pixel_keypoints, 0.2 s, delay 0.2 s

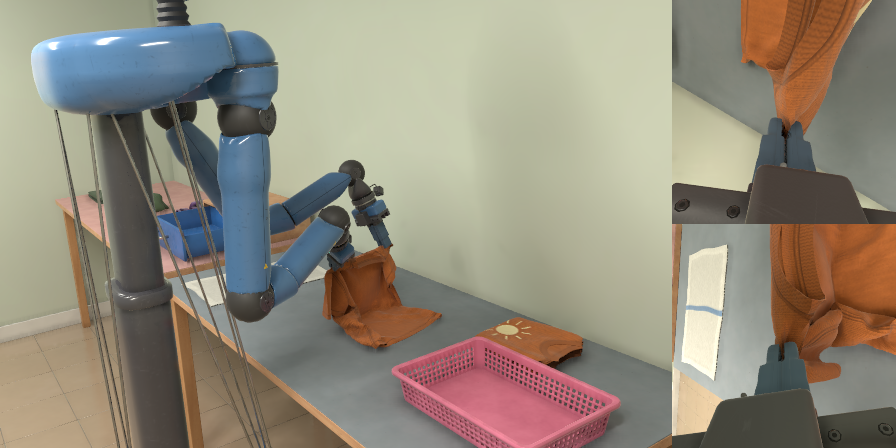R -1 105 1779, 1 50 87, 70 61 -36, 3. L 138 55 1921, 43 88 21, -67 15 73, 6. Base. Camera 759, -6 -97 -25

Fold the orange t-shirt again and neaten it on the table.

R488543528485573524490579526 L522490525532547524540544522 B500500500
